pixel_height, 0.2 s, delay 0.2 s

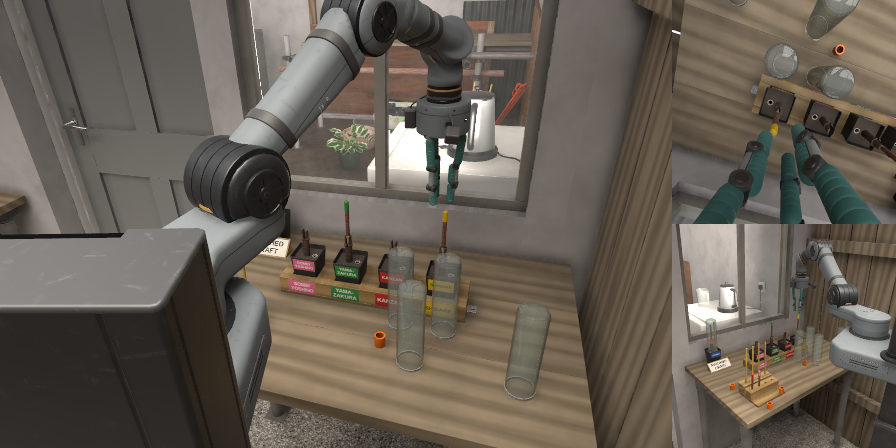R 192 436 890, 2 100 1, -74 2 -67, 27. Base. Camera 723, -3 48 87, 100 5 0

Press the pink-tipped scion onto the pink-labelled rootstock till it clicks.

R389192302500497501500 B500500500
